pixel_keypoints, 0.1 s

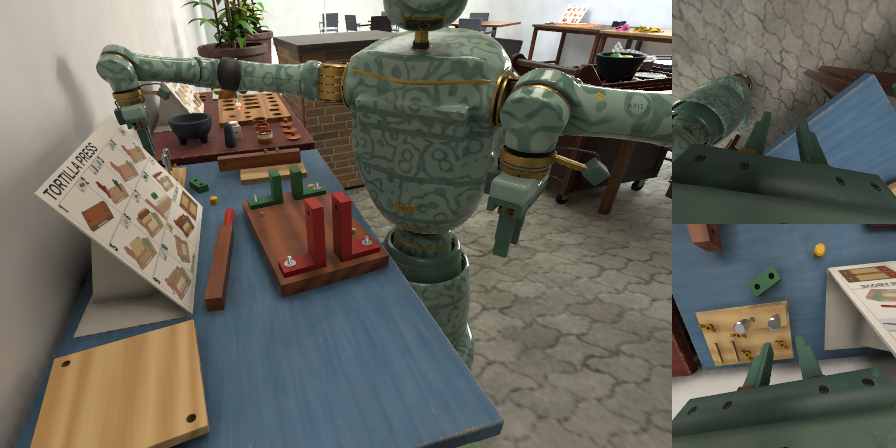R -494 -199 1024, 11 84 53, 38 46 -81, 32. L 267 28 604, 3 86 51, -65 40 -64, 36. Base. Camera 483, -3 -86 -51

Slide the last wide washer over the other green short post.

R299347546316406543315415543 L685419500 B500500500
